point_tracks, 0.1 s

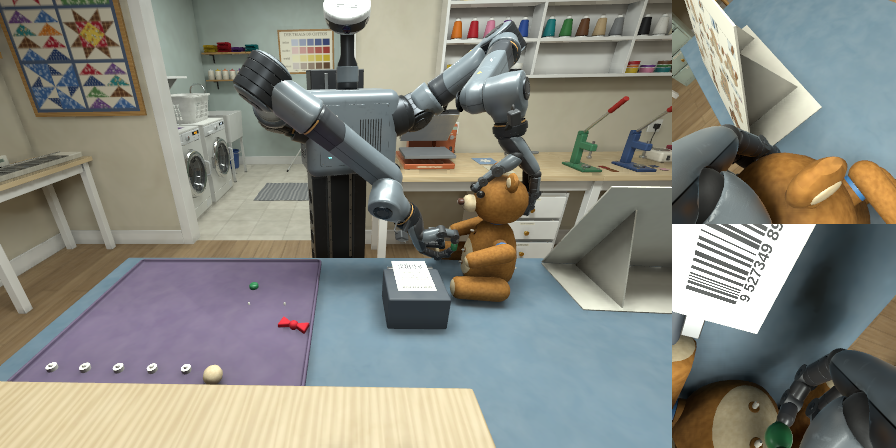R 294 51 799, 99 16 -5, -5 58 81, 8, tips 18 29 108, 25 61 109, 6 45 63, -14 43 56. L 369 -57 725, -37 84 41, -93 -37 -6, 96, tips 17 14 121, 29 -104 123, 6 -106 124, -17 -96 121. Base. Camera 469, -2 -91 -42
0: (405.9, 236.2, 0.805)
1: (456.7, 240.9, 0.788)
2: (452.8, 246.9, 0.811)
3: (0.018, 0.029, 0.108)
4: (0.025, 0.061, 0.109)
5: (0.006, 0.045, 0.063)
6: (-0.014, 0.043, 0.056)
10: (533.9, 147.2, 0.676)
11: (477.4, 187.5, 0.721)
12: (524.0, 207.3, 0.728)
13: (0.017, 0.014, 0.121)
14: (0.029, -0.104, 0.123)
15: (0.006, -0.106, 0.124)
16: (-0.017, -0.096, 0.121)
base: (0.000, 0.000, 0.000)

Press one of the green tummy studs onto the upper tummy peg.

0: (407.1, 237.0, 0.804)
1: (457.4, 242.6, 0.790)
2: (454.5, 246.9, 0.806)
3: (0.019, 0.032, 0.106)
4: (0.025, 0.055, 0.107)
6: (-0.013, 0.042, 0.056)
10: (533.3, 153.1, 0.680)
11: (478.6, 193.5, 0.726)
12: (522.0, 211.7, 0.733)
13: (0.018, -0.034, 0.121)
14: (0.026, -0.067, 0.125)
15: (0.006, -0.081, 0.124)
16: (-0.017, -0.089, 0.122)
base: (0.000, 0.000, -0.001)
